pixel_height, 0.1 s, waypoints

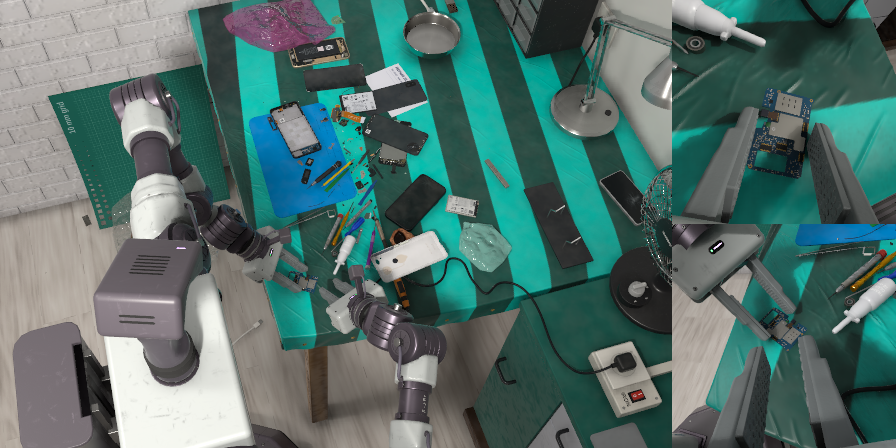R -4 1467 736, -50 57 65, 80 0 61, 24. L -63 1549 794, 69 71 -17, -23 0 -97, 41. Camera 1557, 1 86 52, 100 -1 0

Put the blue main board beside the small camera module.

R328286089 L300279008500500500497
